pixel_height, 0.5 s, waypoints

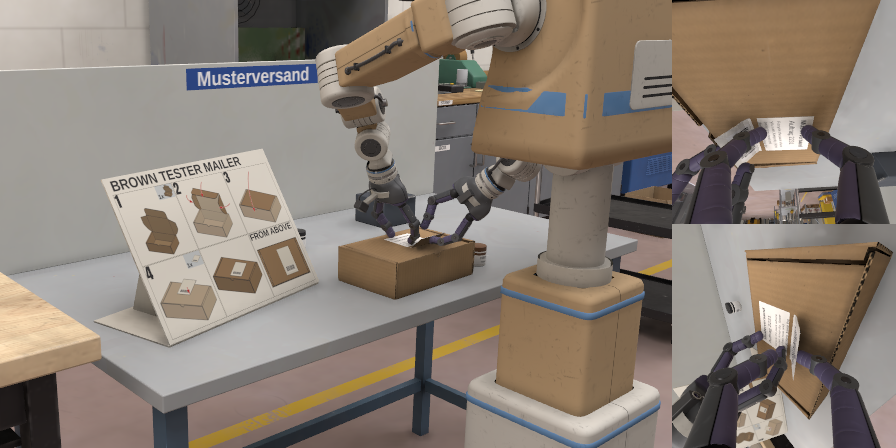R 203 438 1655, -66 68 32, 48 71 -51, 19, tips 0 -15 146, 0 20 147. L 144 457 1681, 29 91 31, -69 -3 73, 39, tips 0 28 146, 0 -28 146. Base. Camera 548, 0 25 97, 100 -2 0

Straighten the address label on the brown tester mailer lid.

R432223122500500500489t500500500i500495498 L400237085500500500502t500500501i500500501 B500500500
